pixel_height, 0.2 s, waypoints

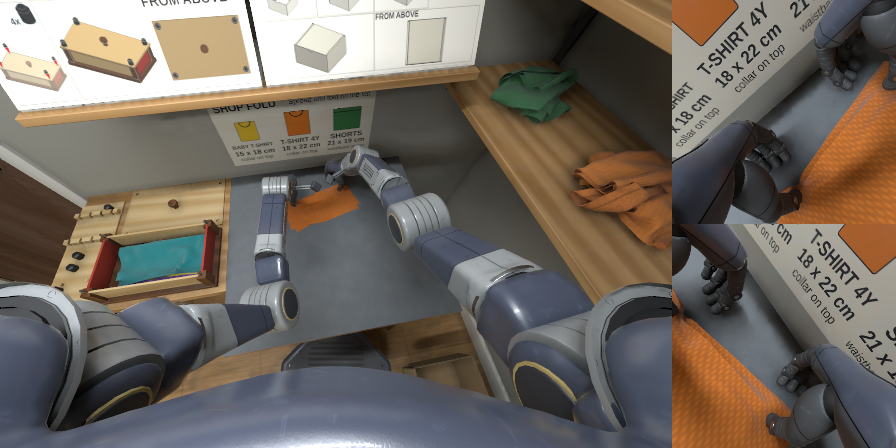R -4 709 577, 0 100 0, -61 0 79, 34, tips 15 22 124, 21 71 125, 4 71 125, -13 71 122, -28 74 109. L -151 708 513, 0 100 3, 10 3 -99, 34, tips 15 -22 124, 21 -71 125, 4 -71 125, -13 -72 122, -28 -74 109. Base. Head 0 60. Camera 724, 0 87 50, 100 0 0

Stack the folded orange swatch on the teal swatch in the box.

R334183014500500500499t500500500i500500500m500500500r500500500l500500500 L293197015t500500500i500500500m500500500r500500500l500500500 B500500500
